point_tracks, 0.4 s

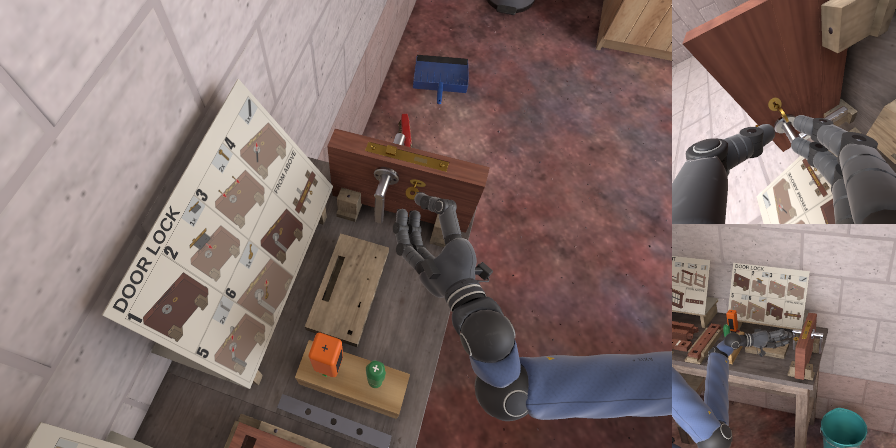R 147 -23 907, -30 -72 62, -42 68 60, 21, tips 0 -23 176, 15 21 178, -15 21 178. Base. Camera 1769, -5 -46 -89
0: (444.3, 260.9, 0.833)
1: (421.3, 202.2, 0.895)
2: (409.7, 218.0, 0.920)
3: (0.000, -0.023, 0.176)
4: (0.015, 0.021, 0.178)
5: (-0.015, 0.021, 0.178)
base: (0.000, 0.000, 0.000)

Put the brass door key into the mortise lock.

0: (470.9, 271.8, 0.790)
1: (448.2, 205.2, 0.846)
2: (429.4, 228.8, 0.882)
3: (0.000, -0.032, 0.176)
4: (0.015, 0.031, 0.178)
5: (-0.015, 0.031, 0.178)
